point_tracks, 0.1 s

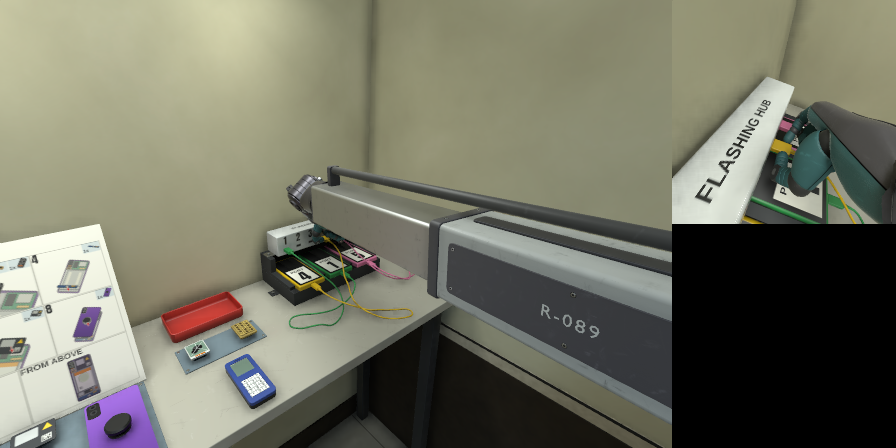R -29 51 983, -22 76 61, 81 -21 55, 0, tips 17 32 104, 19 62 104, 7 32 70, -8 29 65, -17 31 57. Base. Camera 1253, -1 -93 -36
0: (334.0, 207.6, 0.909)
1: (321.9, 241.6, 0.977)
2: (327.7, 239.9, 0.988)
3: (0.017, 0.032, 0.104)
4: (0.019, 0.062, 0.104)
5: (0.007, 0.032, 0.070)
6: (-0.008, 0.029, 0.065)
7: (-0.017, 0.031, 0.057)
base: (0.000, 0.000, 0.000)

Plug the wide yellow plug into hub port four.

0: (334.1, 207.6, 0.910)
1: (321.0, 241.9, 0.976)
2: (328.6, 239.8, 0.990)
3: (0.018, 0.028, 0.105)
4: (0.018, 0.065, 0.104)
5: (0.007, 0.032, 0.071)
6: (-0.008, 0.029, 0.064)
7: (-0.016, 0.031, 0.058)
